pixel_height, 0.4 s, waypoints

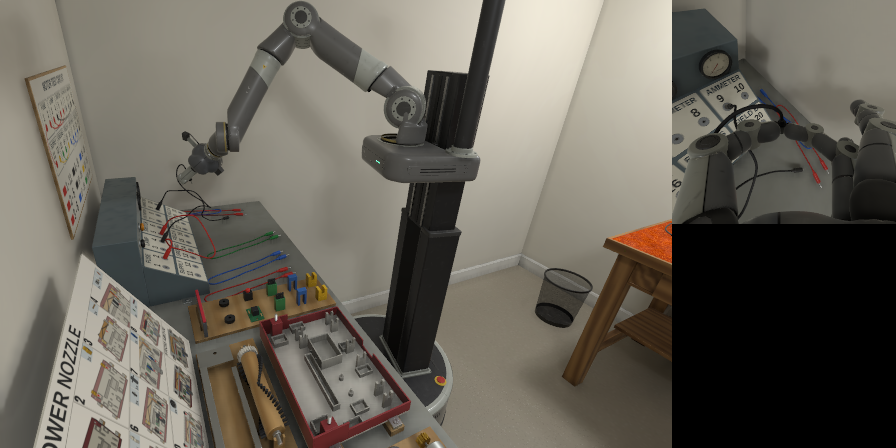R -488 405 1198, -64 61 46, 38 -27 89, 4, tips 0 -17 159, 30 95 176, 0 10 161, -30 95 177. Base. Camera 609, 3 43 90, 100 -6 0

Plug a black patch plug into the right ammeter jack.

R178179187482509528496t500516490i500500500m500476484r500499500 B500500500
